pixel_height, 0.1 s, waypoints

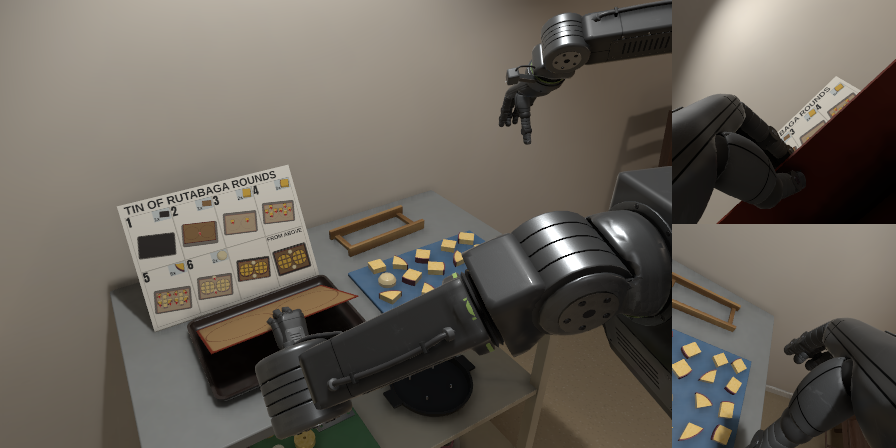R 325 353 906, 0 100 0, -14 0 99, 81, tips 13 -10 103, 18 89 104, 3 90 105, -11 90 102, -24 88 86. L -137 677 765, -36 44 82, 10 90 -43, 0, tips 13 -29 104, 17 -39 104, 5 -37 105, -10 -41 101, -23 -40 91. Base. Camera 781, -3 51 86, 100 6 0

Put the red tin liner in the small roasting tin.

R515129429500500500500 L291334070482500490500t501488496i500507498m499506496r500500500l500500500 B500501500
